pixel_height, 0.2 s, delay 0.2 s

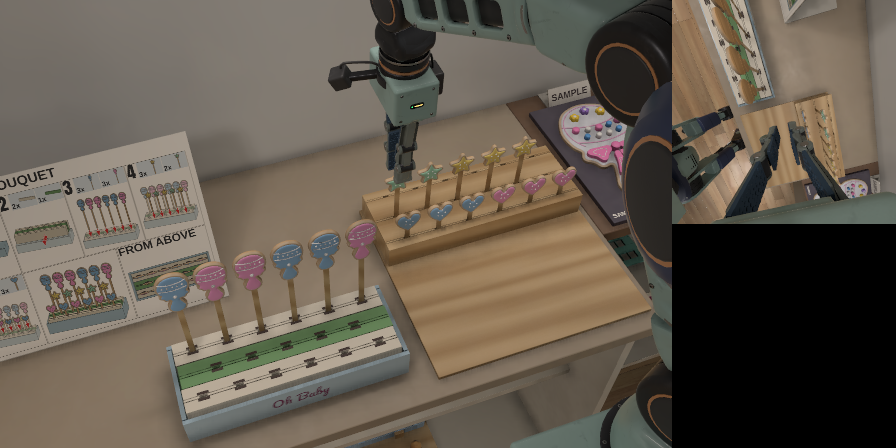R 64 779 778, 0 100 3, -32 -3 95, 18. Base. Camera 1095, -3 76 65, 100 3 0

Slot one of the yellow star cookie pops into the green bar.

R431146275499500499502 B500500500
